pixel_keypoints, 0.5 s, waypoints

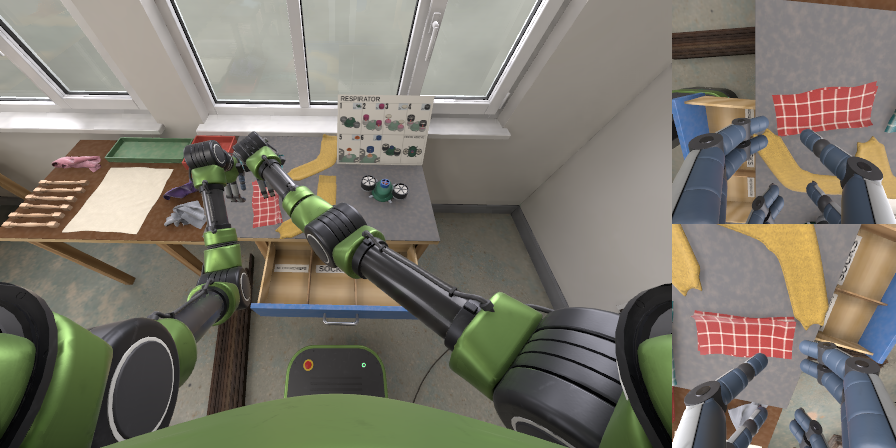R -245 -126 852, 0 55 84, 35 78 -51, 34, tips 0 -26 145, 12 25 147, -12 25 147. L -334 -110 842, 0 55 84, 3 -84 55, 34, tips 0 26 145, 12 -25 147, -12 -25 147. Base. Head 0 57. Camera 1598, 0 -54 -84

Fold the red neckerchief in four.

R432448635437469621440487619i500499500m500499500 L406454637417476617415490627t500499500i500500500m500500500 B500500500
